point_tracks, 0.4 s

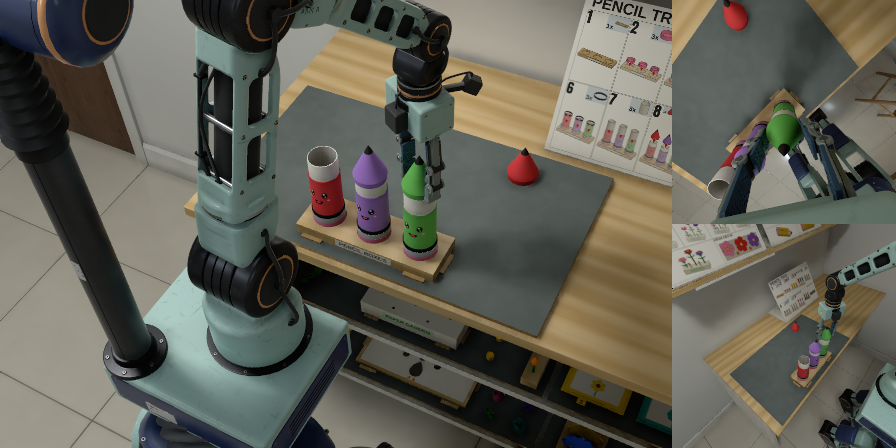R 133 -73 1379, 8 67 74, 50 62 -60, 56. Base. Camera 1189, -8 -66 -74
0: (418.6, 119.6, 1.290)
1: (405.8, 163.0, 1.402)
2: (432.7, 190.9, 1.356)
base: (0.000, 0.000, 0.000)

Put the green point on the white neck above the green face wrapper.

0: (418.8, 125.4, 1.300)
1: (406.6, 168.5, 1.411)
2: (432.5, 195.6, 1.367)
